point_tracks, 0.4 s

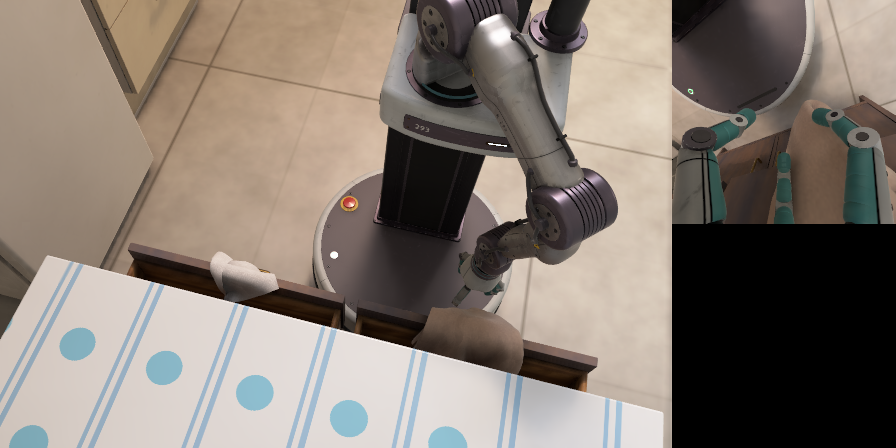R 271 128 1232, -4 40 91, 30 88 -37, 61, tips 0 -37 123, 32 19 123, -32 19 123. Camera 1639, -1 -48 -88
0: (484.1, 265.9, 1.123)
1: (460.8, 267.9, 1.247)
2: (476.2, 304.6, 1.217)
3: (0.000, -0.037, 0.123)
4: (0.032, 0.019, 0.123)
5: (-0.032, 0.019, 0.123)

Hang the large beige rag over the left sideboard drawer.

0: (489.6, 254.1, 1.076)
1: (465.4, 258.0, 1.201)
2: (481.5, 295.5, 1.170)
4: (0.033, 0.019, 0.123)
